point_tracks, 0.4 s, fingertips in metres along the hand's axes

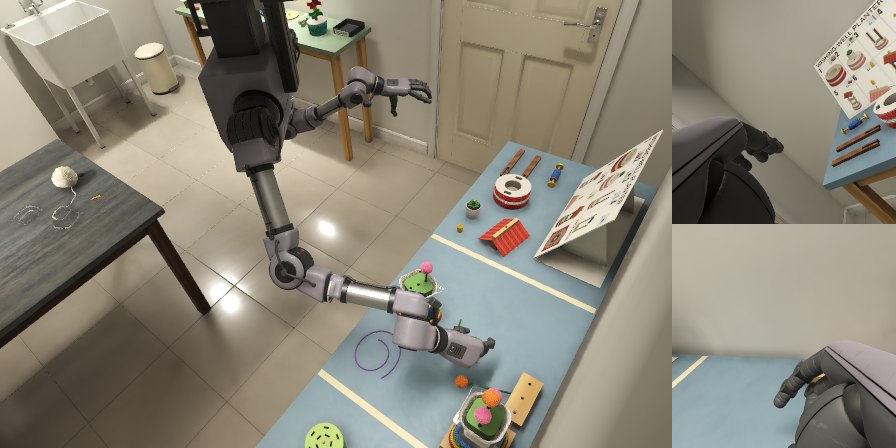R 359 288 1141, 53 4 85, 77 39 -50, 29, tips 15 16 124, 23 76 126, 5 44 74, -11 40 66, -27 38 59. L 275 -421 1619, 60 47 65, -80 27 54, 96, tips 15 22 118, 27 -115 120, 5 -117 119, -17 -116 115, -42 -112 96. Base. Camera 1151, -13 -67 -73
0: (462.8, 345.1, 1.040)
1: (467.7, 331.4, 1.154)
2: (485.5, 341.3, 1.129)
3 thumb: (0.015, 0.016, 0.124)
4 index: (0.023, 0.076, 0.126)
5 middle: (0.005, 0.044, 0.074)
6 ring: (-0.011, 0.040, 0.066)
7 little: (-0.027, 0.038, 0.059)
10: (394.2, 83.7, 1.541)
11: (397.3, 112.6, 1.650)
12: (425.9, 99.5, 1.587)
13 thumb: (0.015, 0.022, 0.118)
14 index: (0.027, -0.115, 0.120)
15 middle: (0.005, -0.117, 0.119)
16 ring: (-0.017, -0.116, 0.115)
17 little: (-0.042, -0.112, 0.096)
base: (0.000, 0.000, 0.000)

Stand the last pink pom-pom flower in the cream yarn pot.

0: (463.0, 345.1, 1.040)
1: (467.9, 331.3, 1.153)
2: (485.7, 341.3, 1.129)
3 thumb: (0.016, 0.017, 0.124)
6 ring: (-0.012, 0.040, 0.066)
7 little: (-0.027, 0.038, 0.060)
10: (394.3, 83.7, 1.541)
11: (397.4, 112.6, 1.650)
12: (426.0, 99.4, 1.587)
13 thumb: (0.015, 0.023, 0.118)
14 index: (0.027, -0.118, 0.117)
15 middle: (0.005, -0.116, 0.120)
16 ring: (-0.017, -0.116, 0.116)
base: (-0.095, -0.066, 0.110)
